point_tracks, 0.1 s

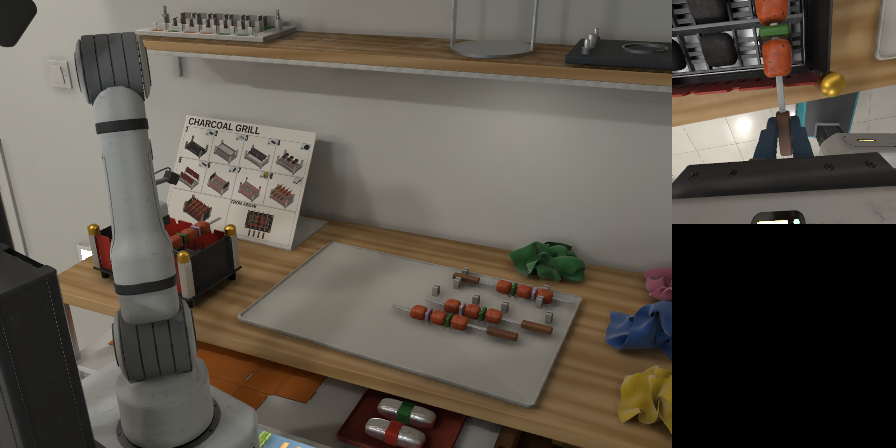R -390 63 1431, 3 91 41, 84 20 -50, 15. Base. Camera 1638, -3 -91 -42
0: (138.6, 200.1, 1.381)
1: (141.0, 251.7, 1.439)
2: (153.1, 255.5, 1.422)
base: (0.000, 0.000, 0.000)

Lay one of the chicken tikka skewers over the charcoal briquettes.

0: (138.7, 204.2, 1.384)
1: (144.0, 256.2, 1.439)
2: (150.8, 258.4, 1.429)
